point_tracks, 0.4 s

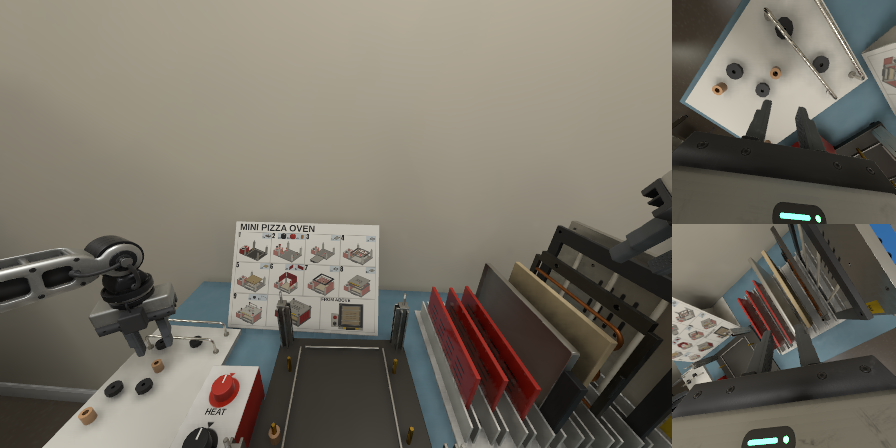R 395 44 288, 2 64 77, 89 34 -30, 30. L -371 245 459, 1 92 40, 88 -19 44, 35. Base. Head 2 23. Camera 1373, 0 -92 -40
0: (784.8, 184.7, 0.196)
1: (617.8, 249.6, 0.295)
2: (668.5, 264.6, 0.280)
10: (132.6, 296.4, 0.411)
11: (169.9, 337.0, 0.471)
12: (136.9, 348.5, 0.447)
base: (0.000, 0.000, 0.000)
head: (0.043, 0.409)

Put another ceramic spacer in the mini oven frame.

0: (784.6, 184.8, 0.196)
1: (617.8, 249.7, 0.295)
2: (668.4, 264.7, 0.280)
10: (126.1, 301.2, 0.435)
11: (162.4, 339.1, 0.495)
12: (130.7, 350.1, 0.471)
